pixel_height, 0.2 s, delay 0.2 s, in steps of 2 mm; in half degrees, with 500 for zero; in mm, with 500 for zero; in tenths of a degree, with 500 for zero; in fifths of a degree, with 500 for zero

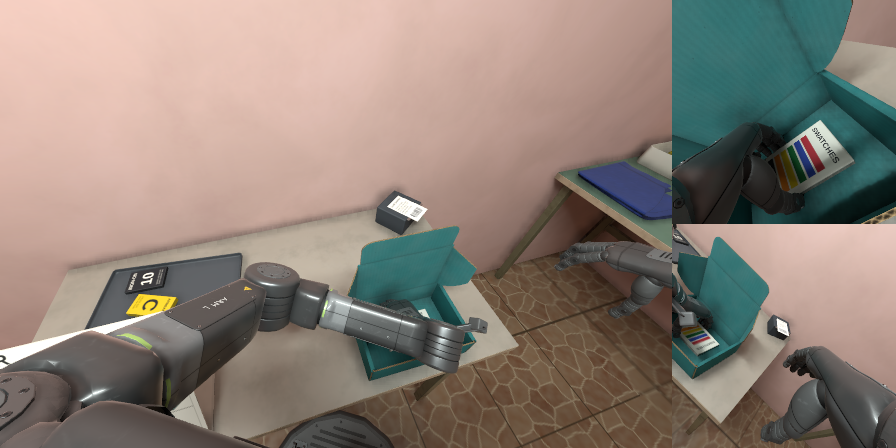R 467 430 253, -7 99 12, -47 -14 87, 88, tips 15 -5 124, 21 98 125, 4 99 125, -12 99 121, -28 99 105. L 161 653 266, 0 100 0, 25 0 -97, 70, tips 15 -4 125, 21 -89 125, 4 -89 125, -13 -89 121, -27 -89 109. Base. Head 14 46. Camera 1482, 0 72 70, 100 0 0

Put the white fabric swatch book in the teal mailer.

R588286526500500500501t501500500i500501500r500501500l500501500 L399330409500500500486t500496500i500502500m500502500r500500500l500499500 B500500500 E500499
